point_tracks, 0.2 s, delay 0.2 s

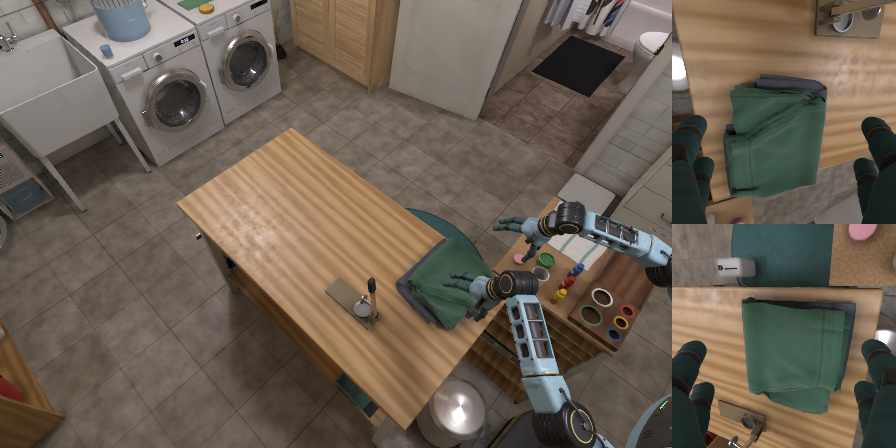R 565 52 1261, -28 31 91, 66 75 -6, 112, tips 19 -66 131, 19 66 131, -19 66 131, -19 -66 131. L 376 212 1149, -27 31 91, -66 -75 6, 112, tips 19 66 131, 19 -66 131, -19 -66 131, -19 66 131. Base. Camera 1334, 1 -57 -82
0: (541.0, 228.2, 1.152)
1: (498.6, 223.9, 1.265)
2: (526.9, 255.1, 1.257)
3: (0.019, -0.066, 0.131)
4: (0.019, 0.066, 0.131)
5: (-0.019, 0.066, 0.131)
6: (-0.019, -0.066, 0.131)
10: (490.6, 289.7, 1.039)
11: (449.3, 278.9, 1.153)
12: (480.2, 313.4, 1.145)
13: (0.019, 0.066, 0.131)
14: (0.019, -0.066, 0.131)
15: (-0.019, -0.066, 0.131)
16: (-0.019, 0.066, 0.131)
base: (0.000, 0.000, 0.000)

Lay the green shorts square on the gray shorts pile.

0: (540.8, 227.8, 1.153)
1: (498.4, 223.6, 1.266)
2: (526.7, 254.7, 1.259)
6: (-0.019, -0.065, 0.131)
10: (490.0, 289.3, 1.040)
11: (448.8, 278.5, 1.154)
12: (479.6, 313.0, 1.146)
14: (0.019, -0.065, 0.131)
